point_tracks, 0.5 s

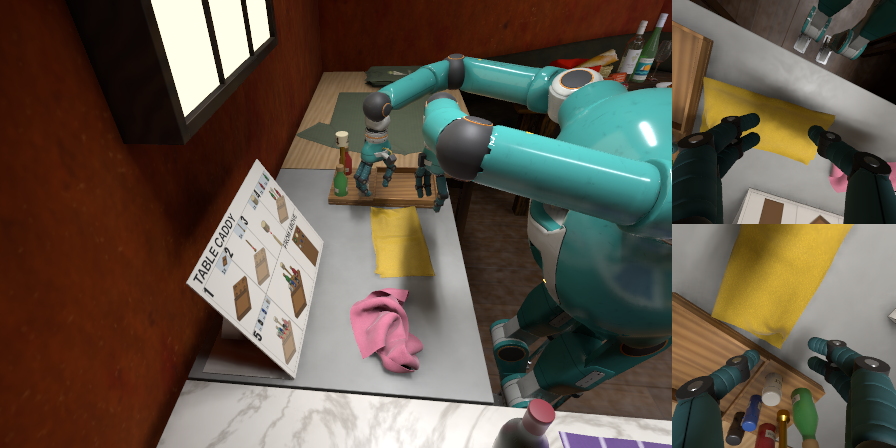R 114 -109 1117, 5 80 60, -85 35 -39, 51, tips 0 -35 145, 12 33 147, -12 33 146. L 242 -65 988, 5 79 61, 26 58 -78, 51, tips 0 35 146, 12 -34 147, -12 -34 147. Base. Camera 711, -4 -79 -61
0: (375.3, 147.2, 1.045)
1: (384.6, 181.4, 1.131)
2: (364.5, 189.1, 1.103)
3: (0.000, -0.035, 0.145)
4: (0.012, 0.033, 0.147)
5: (-0.012, 0.033, 0.146)
10: (434.6, 155.4, 0.915)
11: (436.1, 205.3, 0.960)
12: (423.6, 190.6, 1.015)
13: (0.000, 0.035, 0.146)
14: (0.012, -0.034, 0.147)
15: (-0.012, -0.034, 0.147)
base: (0.000, 0.000, 0.000)

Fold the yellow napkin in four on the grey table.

0: (375.3, 144.9, 1.032)
1: (386.7, 181.9, 1.108)
2: (362.3, 185.3, 1.100)
4: (0.012, 0.034, 0.147)
5: (-0.012, 0.034, 0.146)
10: (436.9, 151.5, 0.924)
11: (436.7, 201.3, 0.969)
12: (426.7, 186.4, 1.025)
